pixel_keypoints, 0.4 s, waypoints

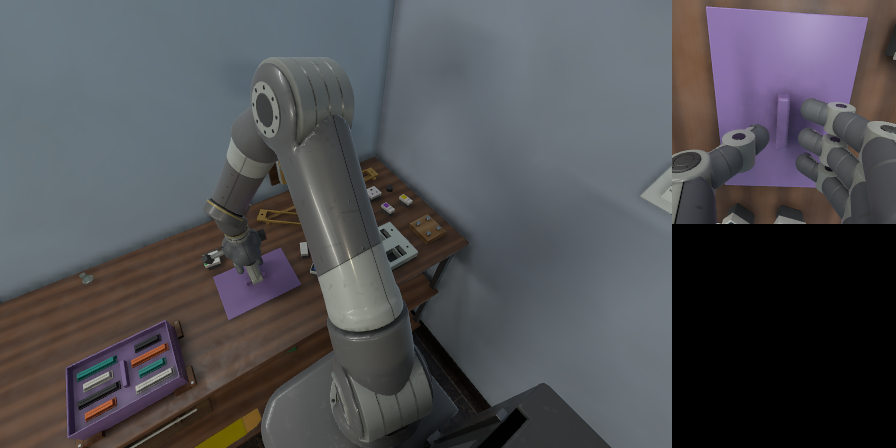R -248 138 901, -1 63 77, -50 -67 55, 27, tips 0 -26 176, 30 24 178, 0 24 178, -30 24 178. Base. Camera 843, 0 -65 -76

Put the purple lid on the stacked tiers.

R410543530422587525415566529t500499500i500500500m500500500r500500500 B500500500
